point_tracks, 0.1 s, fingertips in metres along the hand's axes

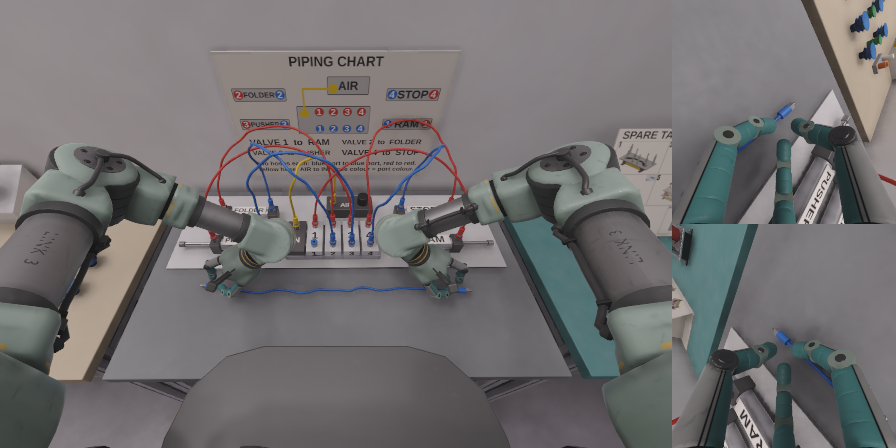R 277 140 690, 67 50 54, -74 39 55, 21, tips 0 -18 146, 16 9 146, -16 9 147. L -280 134 694, -67 44 60, -74 -47 -48, 21, tips 0 18 147, 16 -10 147, -16 -9 146. Base. Head 0 50. Camera 672, 0 -64 -77
0: (424.3, 259.5, 0.624)
1: (457.3, 278.4, 0.678)
2: (441.3, 283.2, 0.701)
3 thumb: (0.000, -0.018, 0.146)
4 index: (0.016, 0.009, 0.146)
5 middle: (-0.016, 0.009, 0.147)
10: (243.9, 260.3, 0.622)
11: (212.7, 274.8, 0.685)
12: (228.2, 281.1, 0.704)
13 thumb: (0.000, 0.018, 0.147)
14 index: (0.016, -0.010, 0.147)
15 middle: (-0.016, -0.009, 0.146)
base: (0.000, 0.000, 0.000)
head: (0.000, 0.874)

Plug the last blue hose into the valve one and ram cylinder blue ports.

0: (424.9, 259.8, 0.625)
1: (457.9, 278.7, 0.679)
2: (441.7, 283.4, 0.702)
5 middle: (-0.017, 0.010, 0.147)
10: (243.7, 260.8, 0.623)
11: (212.7, 275.1, 0.686)
12: (228.0, 281.3, 0.705)
14 index: (0.016, -0.009, 0.147)
15 middle: (-0.015, -0.009, 0.147)
